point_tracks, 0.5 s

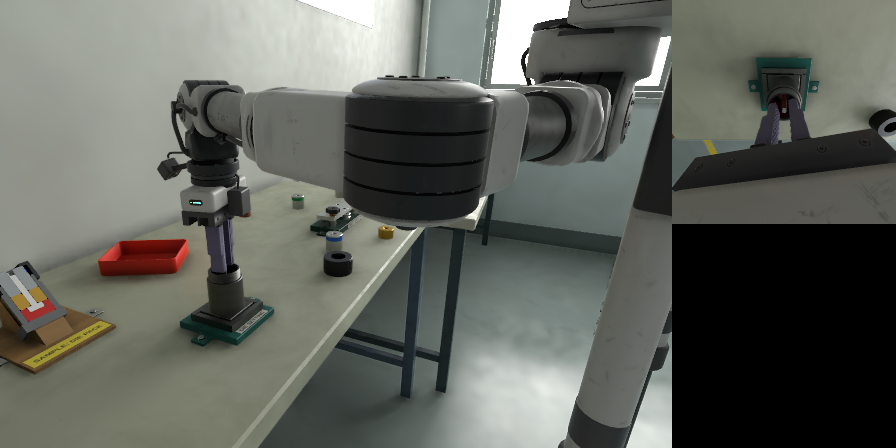R -171 55 608, -1 94 33, 19 -32 93, 15. Base. Camera 356, 1 -95 -33
0: (214.2, 181.6, 0.568)
1: (216.1, 264.2, 0.591)
2: (226.7, 254.7, 0.624)
base: (0.000, 0.000, 0.000)

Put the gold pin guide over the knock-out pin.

0: (235.2, 155.3, 0.588)
1: (230.7, 241.1, 0.592)
2: (250.3, 224.6, 0.662)
